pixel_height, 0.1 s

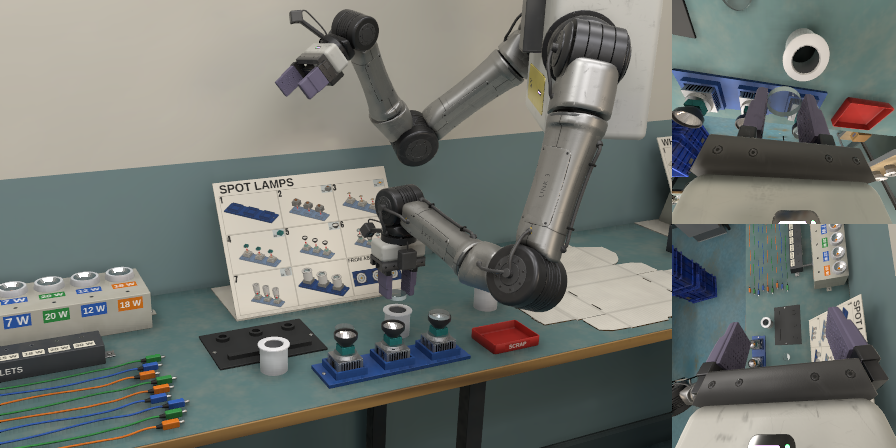R -76 253 1633, -67 60 -43, -48 10 87, 94. L 127 629 1513, 0 100 0, 92 0 40, 38. Base. Camera 746, 0 31 95, 100 -1 0

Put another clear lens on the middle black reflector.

R295086493 L394299115500500500496 B500500500
